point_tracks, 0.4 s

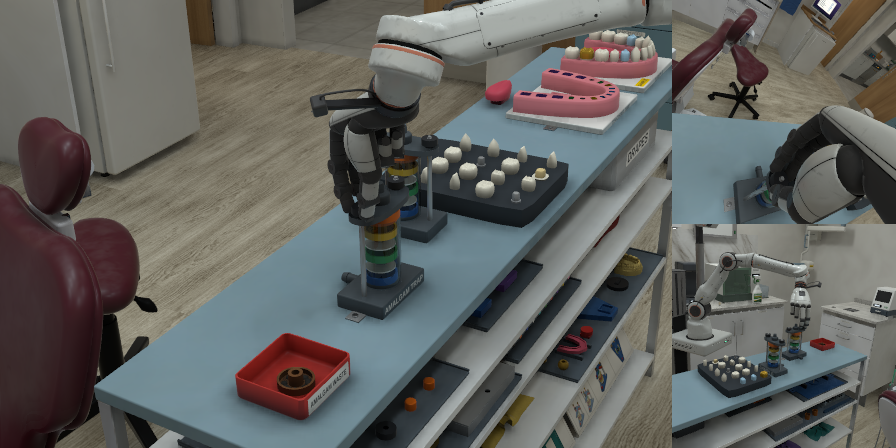R 35 -29 1406, 5 89 46, -33 -42 84, 13, tips 20 50 176, 34 83 177, 8 85 177, -15 61 80, -31 60 72. Base. Camera 802, -5 -89 -46
0: (356.8, 123.0, 1.351)
1: (364.2, 207.3, 1.392)
2: (355.9, 197.7, 1.420)
3: (0.020, 0.050, 0.176)
4: (0.034, 0.083, 0.177)
5: (0.008, 0.085, 0.177)
6: (-0.015, 0.061, 0.080)
7: (-0.031, 0.060, 0.072)
base: (0.000, 0.000, 0.000)

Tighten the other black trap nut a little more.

0: (357.0, 122.8, 1.352)
1: (365.0, 207.5, 1.392)
2: (355.9, 197.1, 1.423)
3: (0.020, 0.047, 0.176)
4: (0.035, 0.085, 0.177)
5: (0.008, 0.087, 0.177)
6: (-0.015, 0.061, 0.079)
7: (-0.031, 0.059, 0.072)
